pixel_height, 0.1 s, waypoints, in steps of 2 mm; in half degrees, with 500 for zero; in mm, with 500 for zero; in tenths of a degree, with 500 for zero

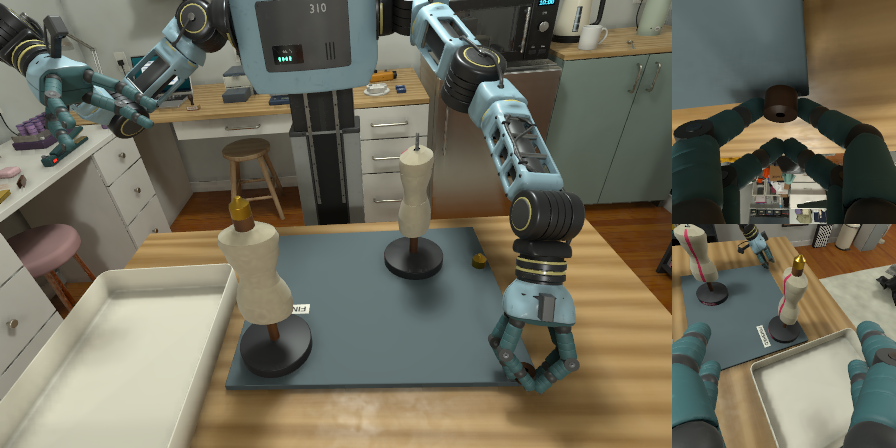R -351 165 552, 74 52 -43, -43 -13 -89, 112, tips 19 -66 131, 19 66 131, -19 66 131, -19 -66 131. L 222 486 308, -13 85 -51, 97 1 -23, 19, tips 19 15 131, 19 -21 131, -19 -6 128, -19 6 128. Base. Camera 1322, -5 56 82, 100 9 0

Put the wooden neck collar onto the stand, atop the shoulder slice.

R109120579 L530377418500500500486t500497499i500509497m500496501r500504501 B500500500
